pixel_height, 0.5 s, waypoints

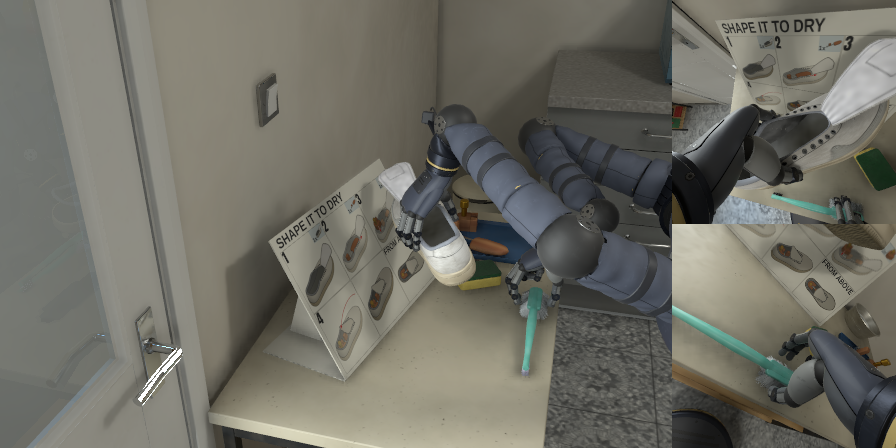R 378 870 1276, -1 100 -2, -95 0 30, 52, tips 15 13 124, 24 80 126, 6 80 126, -10 41 66, -21 40 59. L 158 668 1233, 34 91 22, 90 -39 21, 78, tips 15 -3 125, 21 -98 126, 4 -94 126, -13 -94 122, -27 -95 107. Camera 905, -2 47 88, 100 4 0

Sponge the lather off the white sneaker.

R534283071500495498529t500486500i500516500m500515500r500499500l500500500 L432225238500500500485t501459494i499510502m501515499r501507500l500500500
